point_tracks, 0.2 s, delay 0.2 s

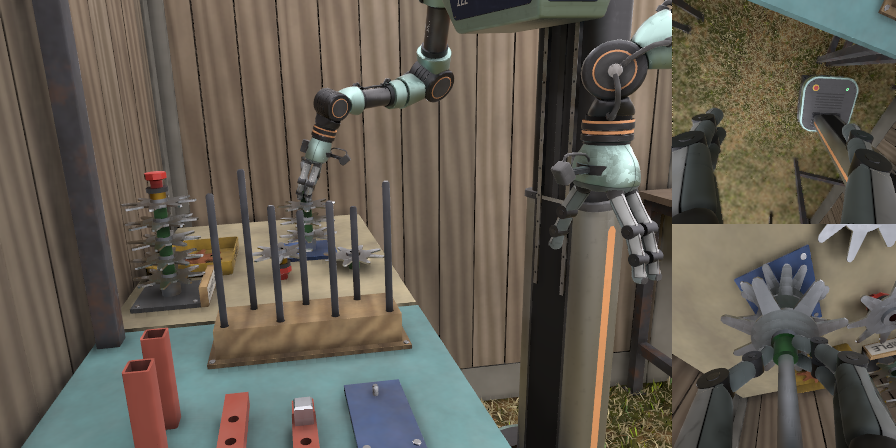R -75 -78 1349, -28 91 31, -21 25 -95, 20, tips 0 -19 145, 12 17 146, -12 19 146. L 349 39 700, 5 96 26, -36 -22 91, 126, tips 0 75 145, 12 -74 147, -12 -74 147. Base. Camera 422, -5 -97 -25
0: (318.3, 148.4, 1.313)
1: (307.8, 191.3, 1.368)
2: (303.7, 194.4, 1.330)
3: (0.000, -0.019, 0.145)
4: (0.012, 0.017, 0.146)
5: (-0.012, 0.019, 0.146)
10: (603.7, 162.7, 0.669)
11: (556.0, 238.4, 0.766)
12: (645.4, 268.6, 0.633)
13: (0.000, 0.075, 0.145)
14: (0.012, -0.074, 0.147)
15: (-0.012, -0.074, 0.147)
base: (0.000, 0.000, 0.000)

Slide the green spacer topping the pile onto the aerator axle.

0: (318.6, 141.4, 1.300)
1: (312.5, 183.4, 1.378)
2: (301.6, 189.7, 1.300)
3: (0.000, -0.045, 0.145)
4: (0.012, 0.045, 0.146)
5: (-0.012, 0.045, 0.146)
10: (603.4, 162.6, 0.669)
11: (555.8, 238.3, 0.766)
12: (645.2, 268.5, 0.633)
